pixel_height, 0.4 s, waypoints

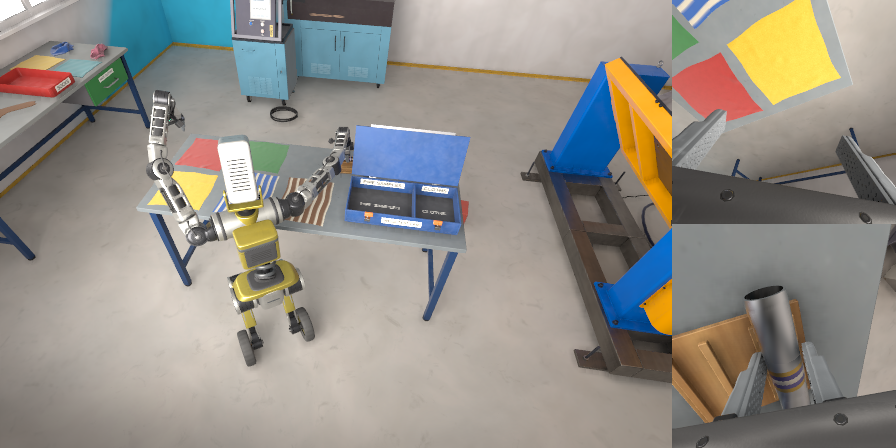R 103 1352 1804, 16 97 20, 1 -21 98, 36. L -726 963 1443, -22 94 26, -76 0 -65, 110. Base. Camera 1386, 2 73 68, 100 -2 0

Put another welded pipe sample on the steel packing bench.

R346155044500501500488 L169132423 B500500500
